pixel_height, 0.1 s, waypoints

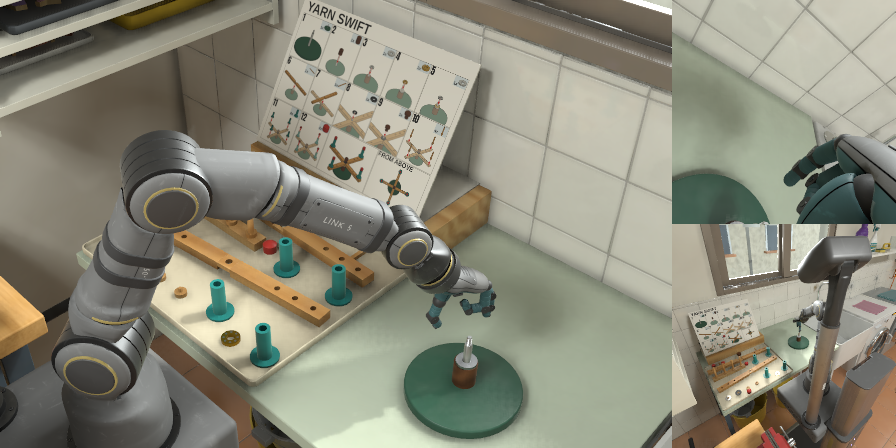R 179 840 875, 0 100 4, 96 -1 29, 43, tips 13 2 101, 13 78 103, 5 37 62. Base. Camera 991, 0 61 79, 100 0 0

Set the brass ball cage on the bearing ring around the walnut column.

R421302152499510500487t500508490i500490488m501500500 B500500499
